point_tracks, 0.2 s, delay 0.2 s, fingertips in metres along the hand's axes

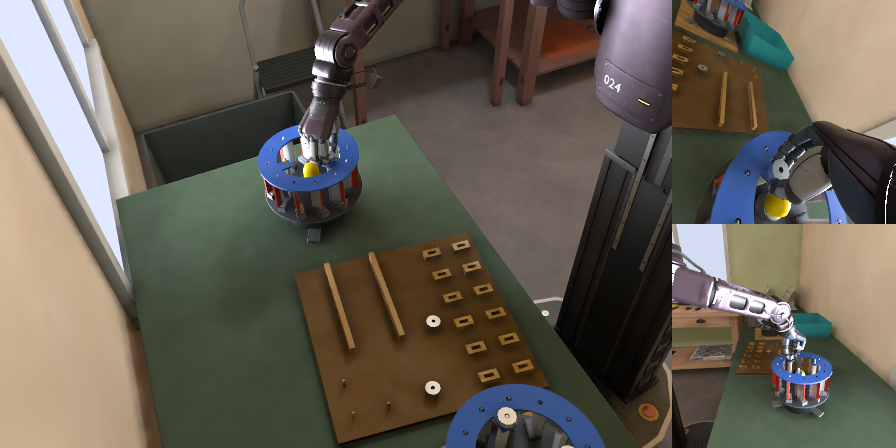R -15 -132 1247, 10 66 74, -46 69 -55, 17, tips 12 23 104, 20 52 105, 5 52 105, -8 36 47, -18 35 43. Base. Camera 1853, -9 -68 -73
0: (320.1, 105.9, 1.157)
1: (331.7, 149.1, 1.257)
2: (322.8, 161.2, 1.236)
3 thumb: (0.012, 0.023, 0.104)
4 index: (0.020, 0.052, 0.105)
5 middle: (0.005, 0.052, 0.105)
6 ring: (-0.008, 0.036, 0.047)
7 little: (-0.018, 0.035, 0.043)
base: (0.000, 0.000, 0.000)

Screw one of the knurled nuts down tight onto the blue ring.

0: (314.6, 107.0, 1.158)
1: (332.1, 152.7, 1.249)
2: (321.9, 157.3, 1.246)
3 thumb: (0.015, 0.034, 0.101)
4 index: (0.019, 0.043, 0.102)
5 middle: (0.005, 0.049, 0.103)
6 ring: (-0.008, 0.036, 0.046)
